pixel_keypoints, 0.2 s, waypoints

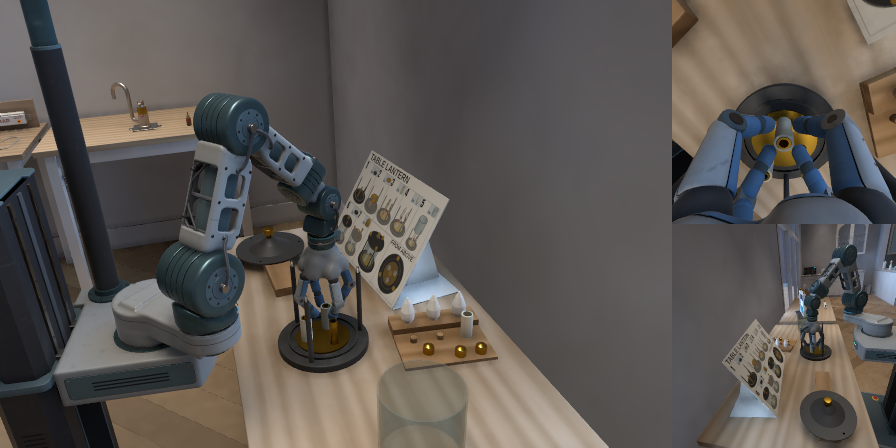R -22 187 1271, 5 90 43, 46 36 -81, 39, tips 0 -29 157, 29 0 157, 0 29 157, -28 0 157. Base. Camera 785, -5 -90 -43

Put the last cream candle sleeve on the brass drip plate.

R485538491483598494495618489t500500500i500500500m500500500r500500500 B500500500
